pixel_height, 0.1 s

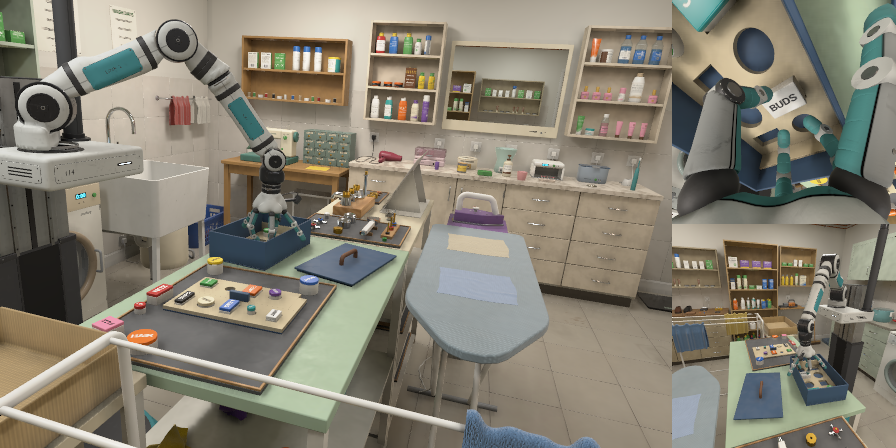R -188 453 1404, -5 100 5, -34 3 -94, 54, tips 0 -35 147, 106 -34 135, 21 28 146, -21 28 147, -104 -33 136. Base. Camera 519, 2 27 96, 100 -7 0

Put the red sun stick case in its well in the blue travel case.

R262227102500483499499t500499500i506498495m500500500r500500500l493498494 B500500500
